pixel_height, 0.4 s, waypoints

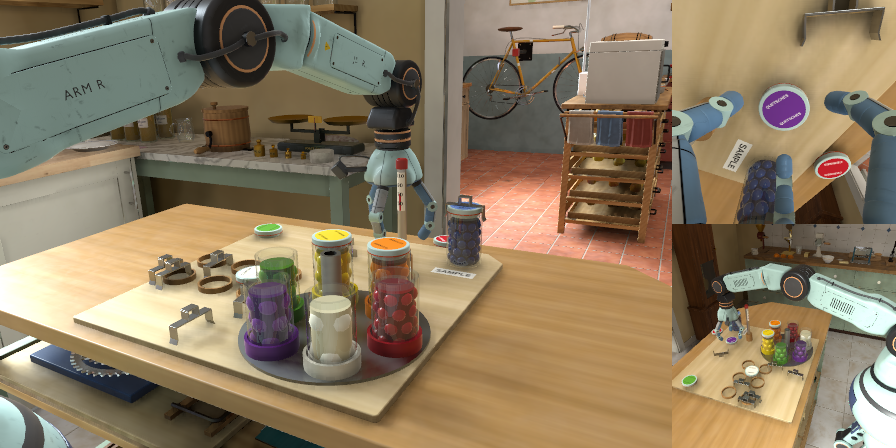R 88 308 921, 0 100 0, 51 -1 86, 82, tips 0 -49 147, 42 24 146, -42 24 146. Base. Camera 366, -1 30 95, 100 4 0

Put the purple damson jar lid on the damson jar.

R394239046500500500490t500505500i496497500m504497500 B500500500
